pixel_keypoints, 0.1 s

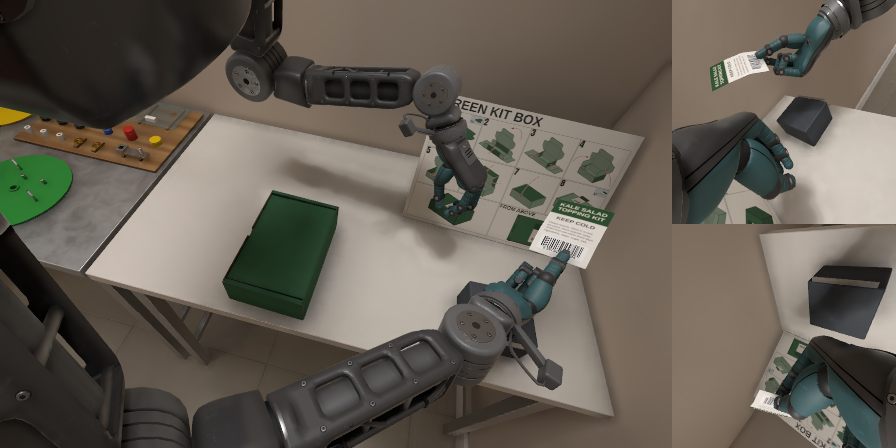R 334 54 495, 69 -72 7, 33 40 85, 0, tips 15 39 124, 17 49 125, 6 45 63, -10 42 56. L 218 -34 661, -11 64 76, -75 -55 36, 6, tips 15 -36 124, 21 -57 125, 4 -57 125, -13 -58 122. Base. Camera 1455, 7 -61 -79

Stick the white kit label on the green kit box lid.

R652610540717534507715541506t501513495i502486495m500500500r500500500 L633402500603469499613477502t500500500i500500500m500500500r500500500 B500500500
